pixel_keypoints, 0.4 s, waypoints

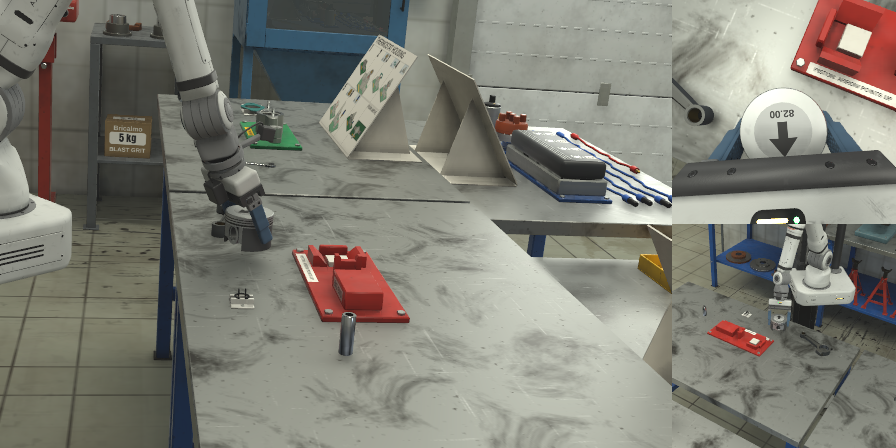R -147 6 1779, 26 81 52, 61 28 -74, 82. Base. Camera 584, 9 -95 -29

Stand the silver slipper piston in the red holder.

R409368495404453488438474496 B500500500
